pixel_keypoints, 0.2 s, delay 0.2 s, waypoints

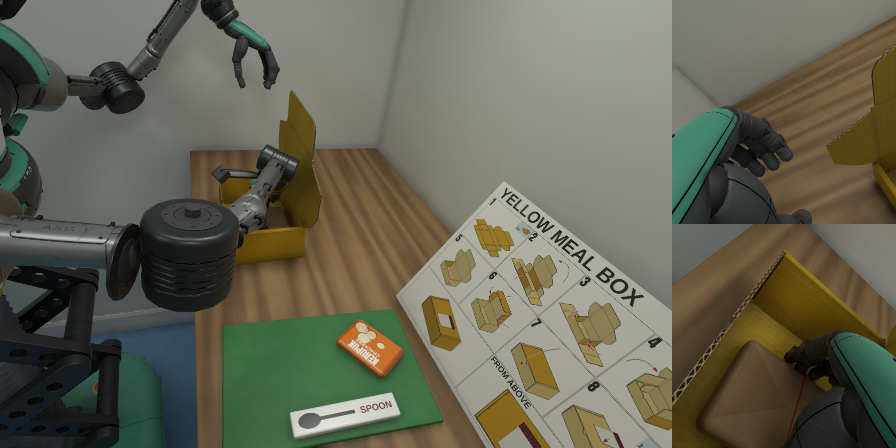R -179 -12 878, -13 81 58, -32 -58 75, 95, tips 15 -6 124, 21 105 124, 4 103 126, -13 103 122, -28 99 105. L -195 -341 909, -6 91 41, -94 8 -33, 45, tips 15 -16 124, 21 -77 125, 4 -77 125, -13 -77 122, -27 -79 109. Base. Camera 1350, 13 -81 -58

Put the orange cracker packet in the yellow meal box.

R423411486427504483419460490t500497500i500498501m500500500r500501500l500503499 L418205499407288501431289498t501500500i500500500m499500500r500500500l500500500 B500500500
